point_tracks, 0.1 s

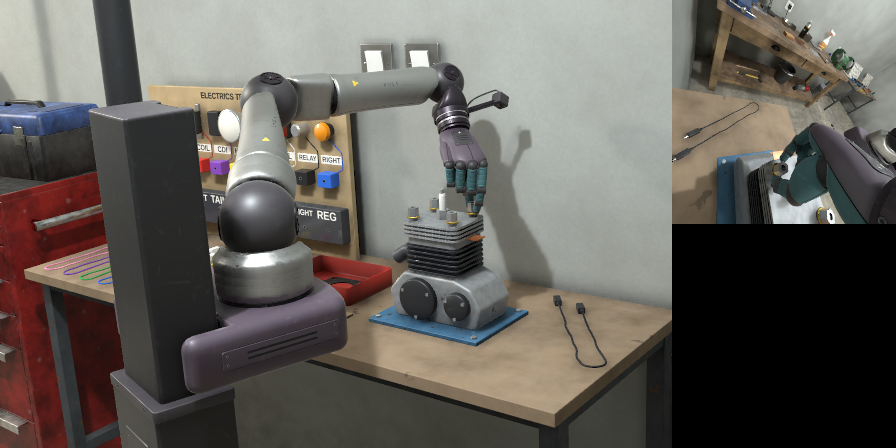R 249 -38 1722, 7 96 26, 18 25 -95, 12, tips 15 28 124, 15 65 125, 7 45 63, -10 42 56, -22 41 51. Base. Camera 1451, -7 -96 -26
0: (470.6, 136.9, 1.690)
1: (469.8, 200.1, 1.737)
2: (475.4, 204.2, 1.706)
3: (0.015, 0.028, 0.124)
4: (0.015, 0.065, 0.125)
5: (0.007, 0.045, 0.063)
6: (-0.010, 0.042, 0.056)
7: (-0.022, 0.041, 0.051)
base: (0.000, 0.000, 0.000)

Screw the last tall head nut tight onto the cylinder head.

0: (469.2, 136.2, 1.690)
1: (464.0, 200.4, 1.733)
2: (479.7, 202.7, 1.709)
3: (0.015, 0.025, 0.124)
4: (0.015, 0.068, 0.125)
5: (0.007, 0.044, 0.071)
6: (-0.010, 0.041, 0.063)
7: (-0.022, 0.040, 0.055)
